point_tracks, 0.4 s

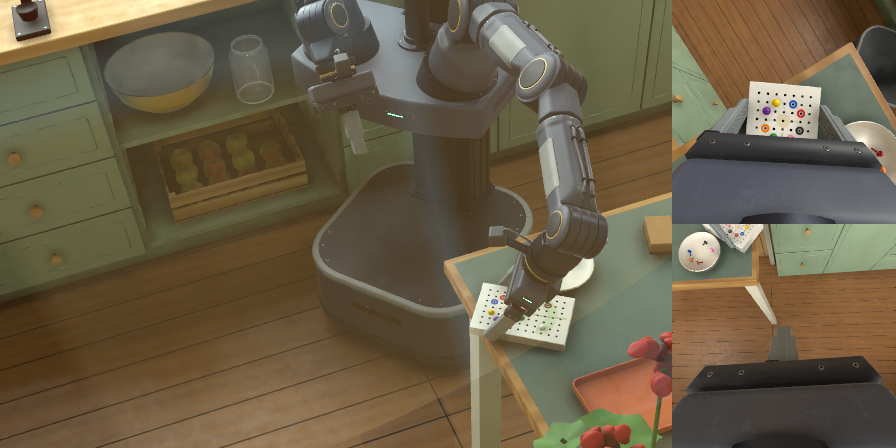R 39 -134 1754, 28 95 13, -94 30 -18, 0. L 263 134 1624, -38 55 74, 32 -68 66, 100. Camera 2032, -10 -72 -68
0: (338.5, 78.5, 1.739)
1: (363.1, 143.9, 1.756)
2: (352.4, 147.2, 1.752)
10: (538.2, 267.8, 1.534)
11: (506.7, 280.0, 1.663)
12: (490.9, 334.5, 1.584)

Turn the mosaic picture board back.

0: (338.4, 78.5, 1.739)
1: (363.0, 143.9, 1.756)
2: (352.3, 147.2, 1.752)
10: (543.5, 268.7, 1.529)
11: (506.7, 285.8, 1.651)
12: (500.1, 337.2, 1.575)
